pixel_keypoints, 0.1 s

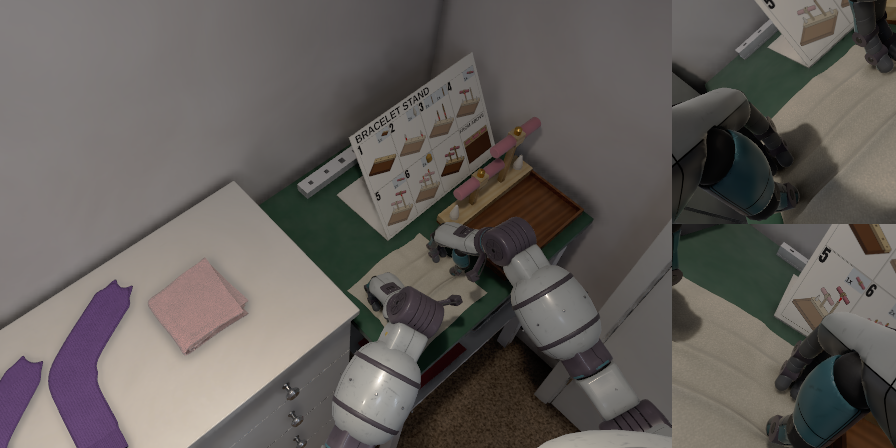R 268 93 1548, 0 54 84, -64 -65 42, 30, tips 21 33 153, 30 84 155, 6 83 154. L 120 202 1476, 0 56 83, 47 73 -50, 21, tips 21 -42 154, 30 -84 155, 6 -83 154. Base. Camera 1364, 0 -55 -83

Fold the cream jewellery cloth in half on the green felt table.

R616518503617569502600545504t499496501i501500500m500500500 L554593503553637505547622501t500486496i500500500m500500500
